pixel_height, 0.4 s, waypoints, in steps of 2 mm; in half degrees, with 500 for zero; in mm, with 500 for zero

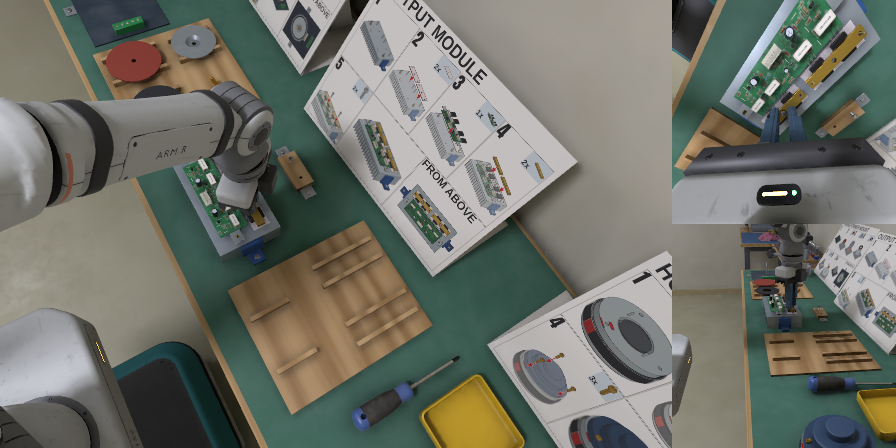R -70 665 328, 0 100 1, 23 -1 97, 12. Camera 1581, 10 91 40, 99 -11 0

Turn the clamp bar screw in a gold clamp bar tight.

R249201457499416500488
